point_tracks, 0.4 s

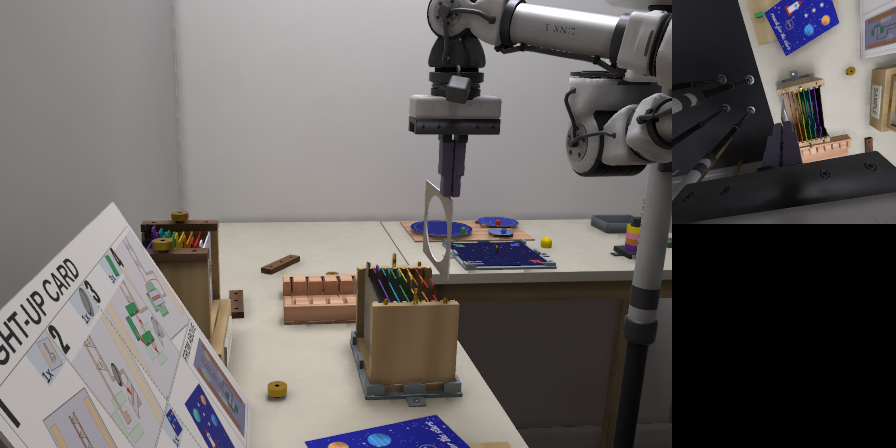R 153 -49 898, -1 97 24, -100 1 -9, 1. Base. Camera 454, 1 -97 -24
0: (454.2, 95.6, 0.870)
1: (456.9, 186.4, 0.899)
2: (441.6, 186.4, 0.897)
base: (0.000, 0.000, 0.000)

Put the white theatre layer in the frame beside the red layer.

0: (453.9, 109.8, 0.873)
1: (456.4, 199.8, 0.902)
2: (441.8, 199.9, 0.900)
